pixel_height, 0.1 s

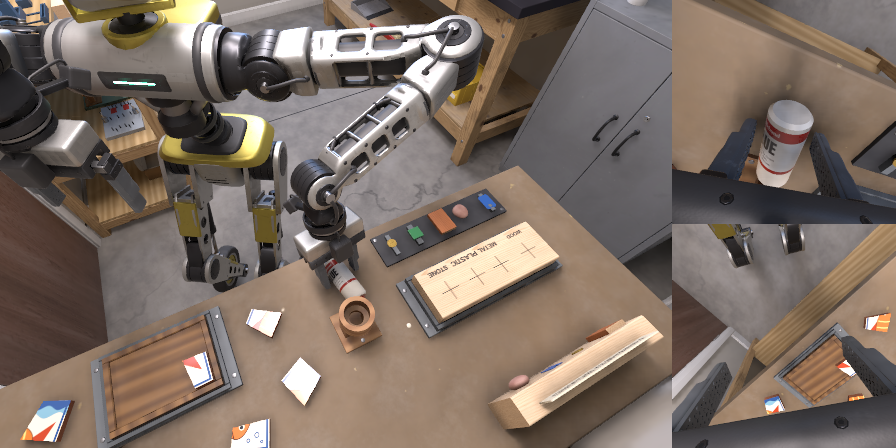R -337 370 286, 0 100 0, 100 0 -10, 110. L -2 588 275, 16 96 -23, 82 0 57, 54. Base. Camera 613, -1 84 55, 100 1 0

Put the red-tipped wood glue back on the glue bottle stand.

R094198243 L338273019500500500500 B500500500
